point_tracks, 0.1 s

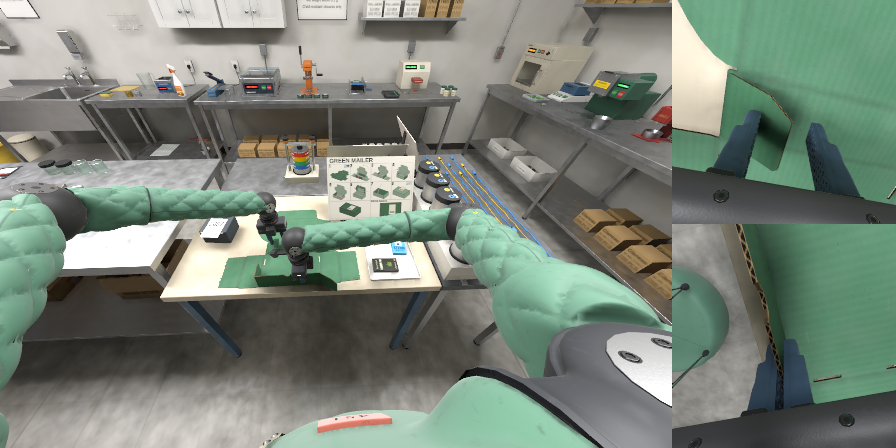R -124 203 833, 0 72 69, -7 -69 72, 3. L -251 73 969, 6 71 70, 99 -11 2, 42. Base. Camera 769, 0 -72 -69
0: (298.2, 257.7, 0.750)
1: (301.6, 280.1, 0.825)
2: (301.9, 274.9, 0.841)
10: (269.5, 219.9, 0.885)
11: (284.1, 239.1, 0.970)
12: (269.8, 240.7, 0.968)
base: (0.000, 0.000, 0.000)

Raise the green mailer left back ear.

0: (298.9, 258.7, 0.754)
1: (302.2, 280.6, 0.829)
2: (302.4, 276.0, 0.844)
10: (264.5, 217.0, 0.874)
11: (277.9, 237.3, 0.959)
12: (264.1, 238.3, 0.955)
